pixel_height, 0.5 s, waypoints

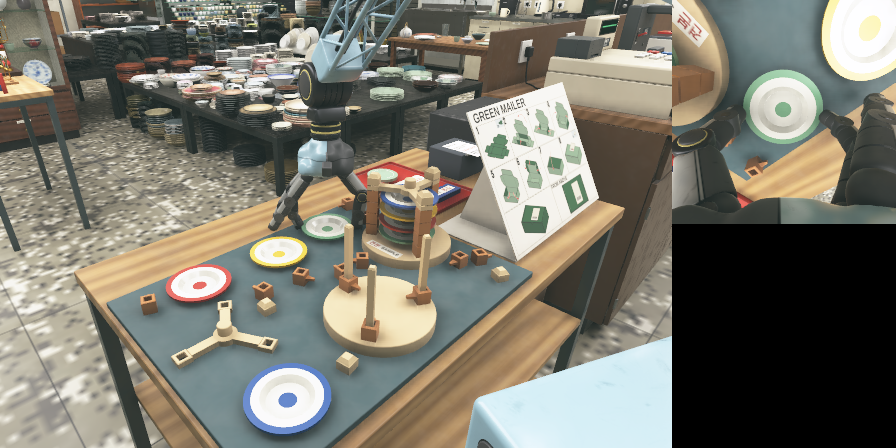R -22 443 856, 0 100 -8, -100 0 1, 101, tips 0 -65 176, 30 109 170, 0 59 178, -30 108 169. Camera 480, 0 47 88, 100 0 0

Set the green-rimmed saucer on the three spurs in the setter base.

R326170147500502500485t500512500i500493504m500479499r500490505
